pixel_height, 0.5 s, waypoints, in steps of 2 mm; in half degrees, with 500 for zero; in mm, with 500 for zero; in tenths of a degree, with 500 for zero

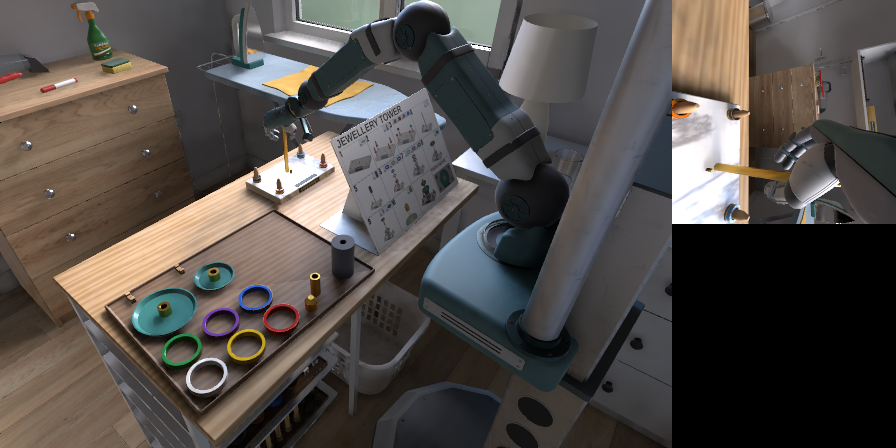R -155 565 1154, 7 80 60, -99 -3 16, 28, tips 15 25 125, 24 68 125, 7 68 125. Base. Camera 1534, 0 61 79, 100 0 0

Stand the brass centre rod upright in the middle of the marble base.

R282120506544479496500t500500500i500500500m500500500 B500500500
